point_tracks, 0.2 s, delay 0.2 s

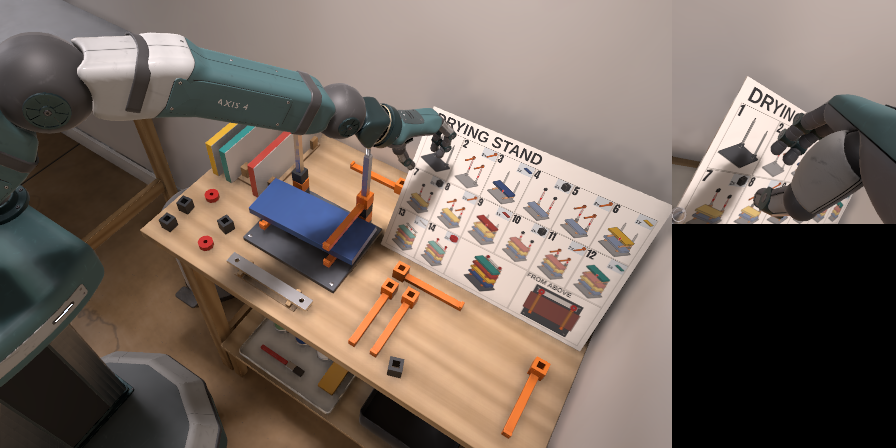R 153 -119 891, 27 50 82, 88 -48 1, 36, tips 15 21 125, 24 72 126, 6 73 125. Base. Camera 874, 1 -61 -79
0: (412.8, 107.5, 0.792)
1: (408.6, 162.6, 0.891)
2: (436.9, 147.0, 0.891)
3: (0.015, 0.021, 0.125)
4: (0.024, 0.072, 0.126)
5: (0.006, 0.073, 0.125)
base: (0.000, 0.000, 0.000)

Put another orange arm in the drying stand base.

0: (376.8, 52.2, 0.832)
1: (391.8, 119.0, 0.905)
2: (409.6, 97.4, 0.922)
4: (0.024, 0.073, 0.126)
